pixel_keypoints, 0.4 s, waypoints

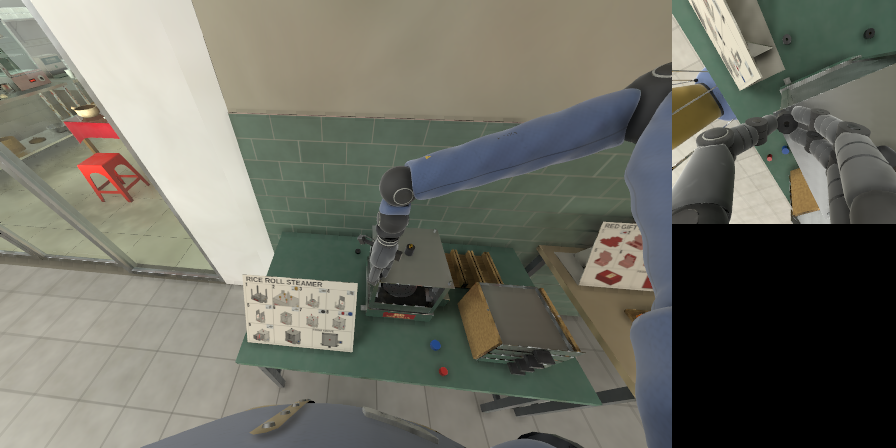R 143 171 755, 0 70 71, 54 -60 59, 15, tips 0 -19 175, 15 19 177, -15 18 177. Base. Camera 977, 0 -70 -71

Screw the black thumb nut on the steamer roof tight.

R546542503538575513543572492t500520491i500484494m500484494 B500500500
